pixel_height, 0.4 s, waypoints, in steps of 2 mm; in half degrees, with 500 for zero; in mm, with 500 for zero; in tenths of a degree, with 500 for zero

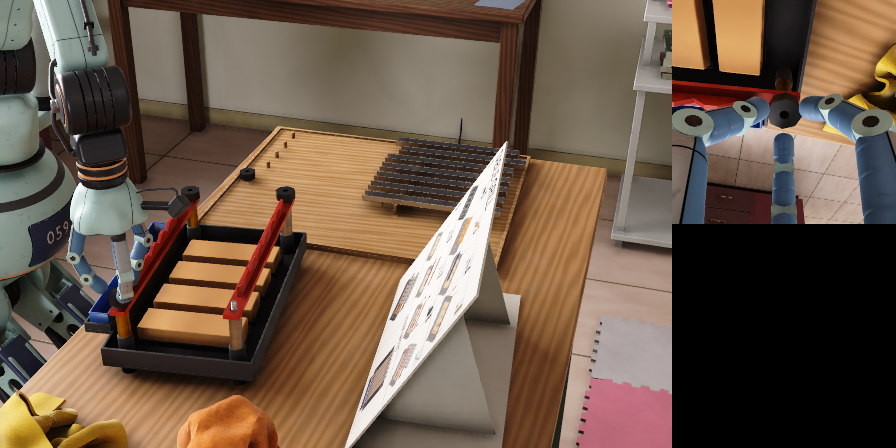R -285 667 1051, 0 100 0, -56 0 -83, 28, tips 0 -22 147, 19 11 147, -19 11 147. Base. Camera 1585, 0 48 87, 100 1 0

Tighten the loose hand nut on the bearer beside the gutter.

R117282459500396500501t500500500i500500499m500500499 B500500500
